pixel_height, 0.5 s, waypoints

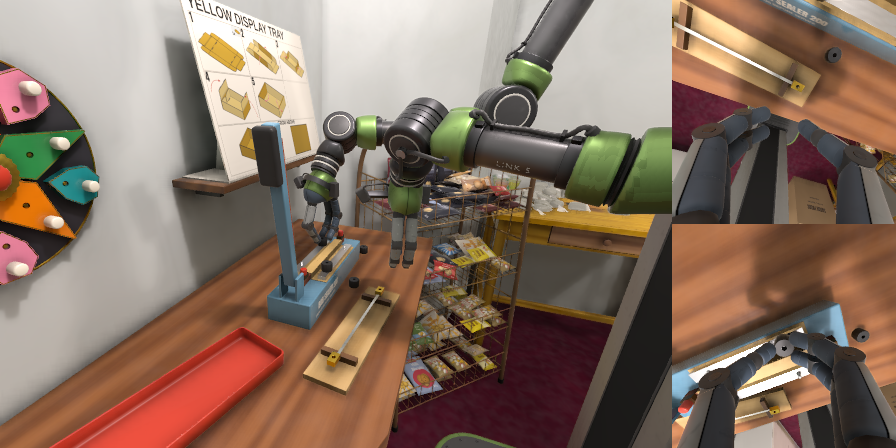R -26 296 717, 3 100 4, 62 -5 78, 15, tips 0 -18 145, 12 14 146, -12 14 146. L 123 264 553, 0 100 0, 9 0 100, 30, tips 0 24 145, 12 -23 146, -12 -23 146. Base. Camera 382, 1 35 94, 100 -2 0

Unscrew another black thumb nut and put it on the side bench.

R321234087500429500485t500512496i500494498m500493498 L398253118500500500499t500500500i500500500m500500500
